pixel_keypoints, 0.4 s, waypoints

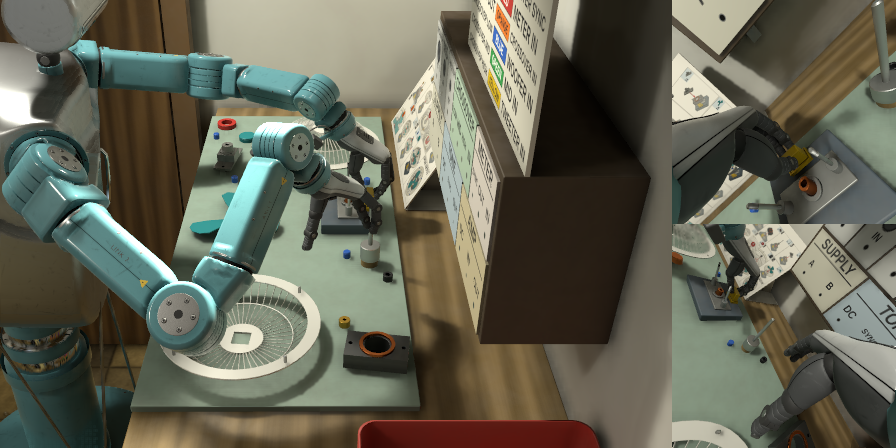R 5 16 1291, -1 84 54, 86 -27 43, 96, tips 15 -12 123, 21 106 124, 4 106 125. L 68 -66 1572, 0 84 55, -100 -2 2, 8, tips 15 -36 124, 23 -60 125, 6 -59 125. Base. Camera 1671, 1 -84 -54

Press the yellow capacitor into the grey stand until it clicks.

R503418500 L534379505528458505537458505t506456473i496523489m499522488
